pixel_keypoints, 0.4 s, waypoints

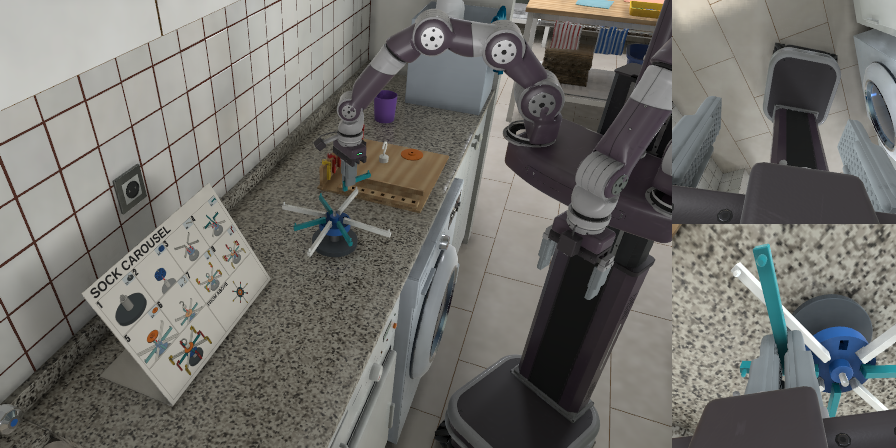R 36 -124 1536, -1 80 60, 55 50 -67, 8. L 440 99 1031, 0 80 59, -60 -48 64, 94. Base. Camera 971, 0 -80 -59

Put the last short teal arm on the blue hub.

R515407470512461470514466472 L746501499704553500756601500 B500500500
